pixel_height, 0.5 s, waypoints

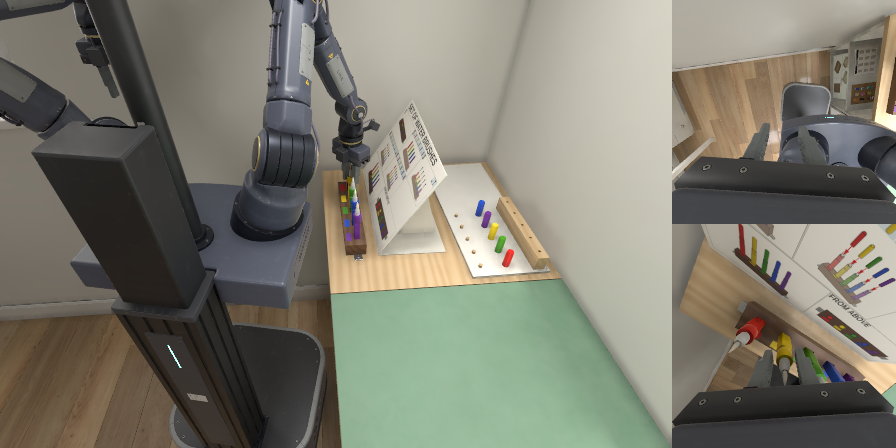R 31 688 975, 0 100 0, 68 0 -74, 31. L -517 383 913, 0 100 0, 99 0 -15, 40. Base. Camera 806, -1 67 74, 100 2 0

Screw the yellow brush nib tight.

R350177119500365500500 L123091422500500501500 B500500500
